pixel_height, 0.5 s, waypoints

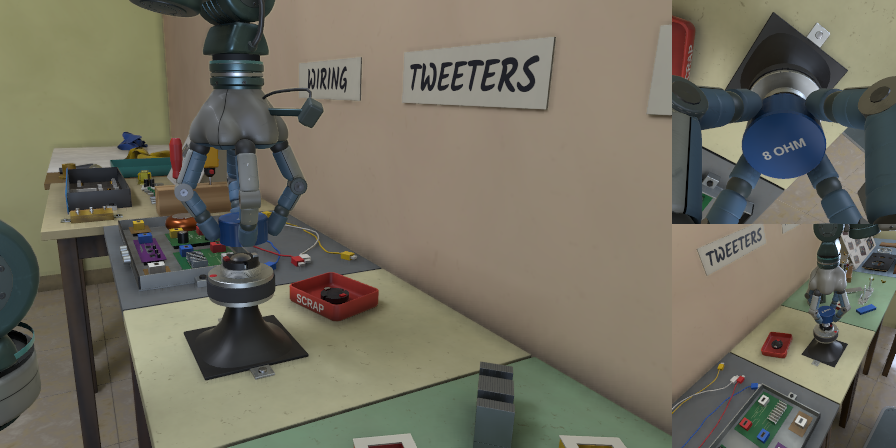R -109 158 597, 1 100 0, -96 1 -29, 51, tips 0 -35 156, 35 0 157, 0 35 157, -35 0 157. Base. Camera 318, 0 25 97, 100 -1 0

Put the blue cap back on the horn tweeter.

R240245133500479500485t500524489i460500478m500460478r540500478 B501500500
